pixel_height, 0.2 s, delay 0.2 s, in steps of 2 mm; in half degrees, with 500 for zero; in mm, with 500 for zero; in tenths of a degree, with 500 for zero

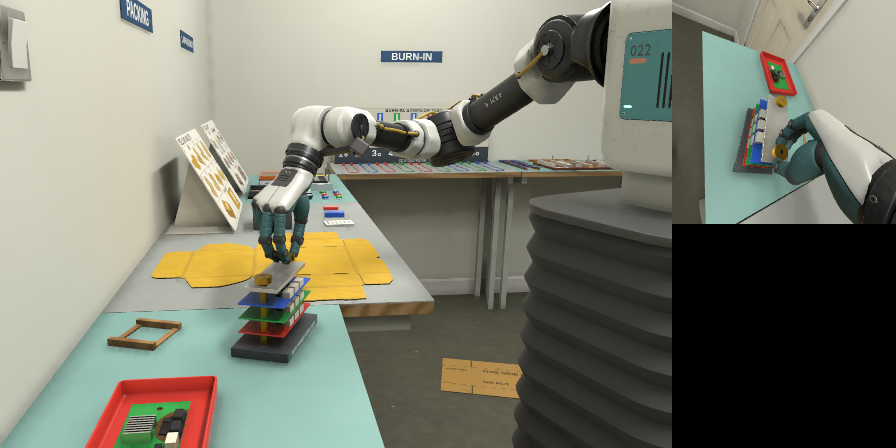R -79 259 922, 0 100 1, -56 1 -83, 19, tips 15 30 124, 24 64 125, 6 65 125, -10 41 58, -21 41 52. Base. Camera 1190, 0 22 97, 100 0 0

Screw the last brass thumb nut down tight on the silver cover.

R286251466500581501485t501512497i499493498m499492497r499501498l500501499 B500500500
